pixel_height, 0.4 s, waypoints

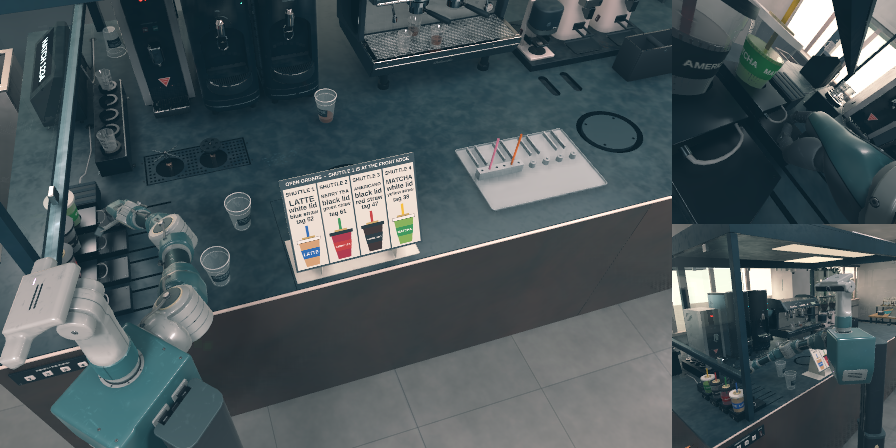R -743 1413 1182, -17 97 18, -65 -24 72, 0, tips 33 78 95, 27 107 122, 5 40 64, -10 37 59, -22 38 55. Base. Camera 1438, 0 77 64, 100 0 0

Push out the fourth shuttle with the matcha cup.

R121223026500499500500t500501500i505505499m500499500r500500501l500500500 B500500501
